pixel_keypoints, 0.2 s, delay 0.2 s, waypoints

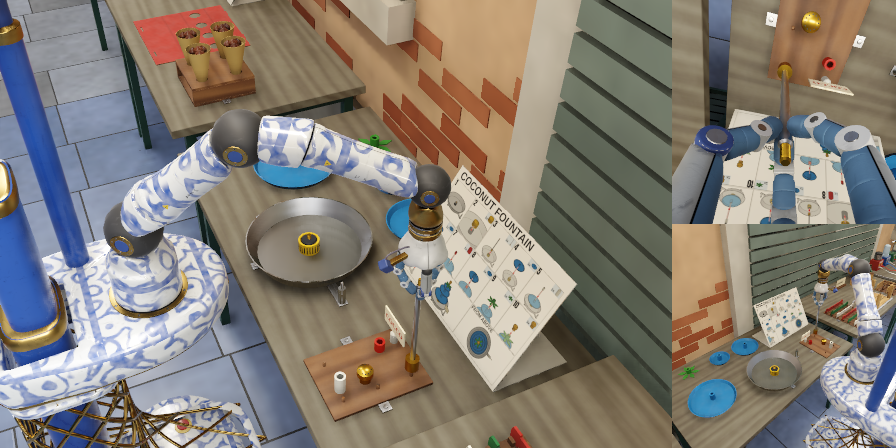R 160 126 1423, 1 76 65, -11 -65 75, 6, tips 0 -10 146, 10 6 146, -10 6 146. Base. Camera 2046, 0 -75 -66

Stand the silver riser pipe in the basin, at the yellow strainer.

R573481480571560483568549479t500515492i481489487m519489487 B500499500
